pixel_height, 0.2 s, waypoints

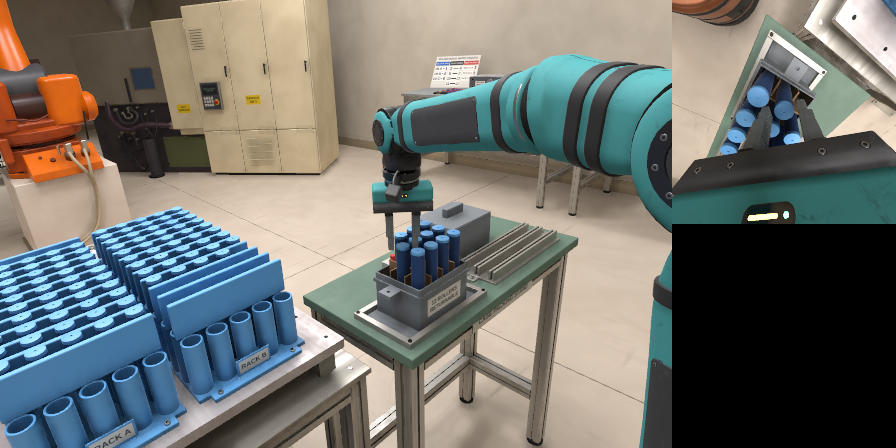R 102 388 815, 0 100 1, -100 0 7, 36. Camera 536, -3 38 92, 100 8 0

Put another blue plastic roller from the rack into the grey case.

R376217206500488500500
